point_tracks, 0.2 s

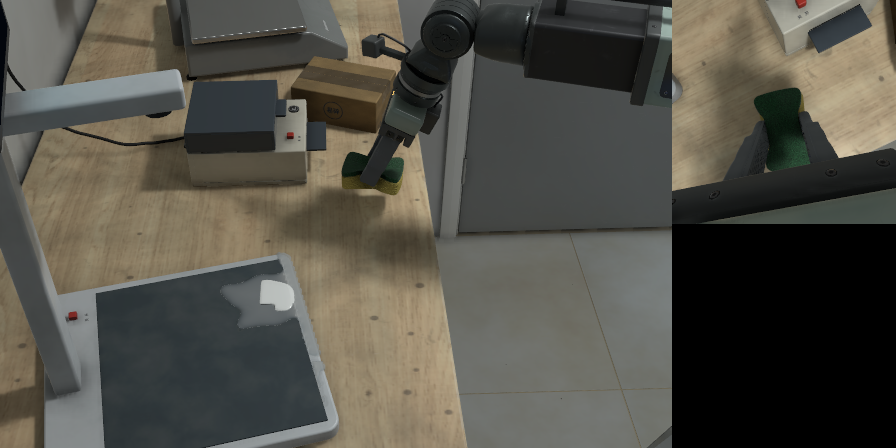R 55 -84 1264, -35 64 68, 22 -65 73, 38. Camera 840, -2 -75 -66
0: (406.1, 104.6, 1.182)
1: (368.8, 177.3, 1.242)
2: (376.3, 153.5, 1.285)

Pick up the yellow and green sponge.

0: (384.3, 118.2, 1.157)
1: (346.6, 192.0, 1.215)
2: (352.7, 168.1, 1.257)
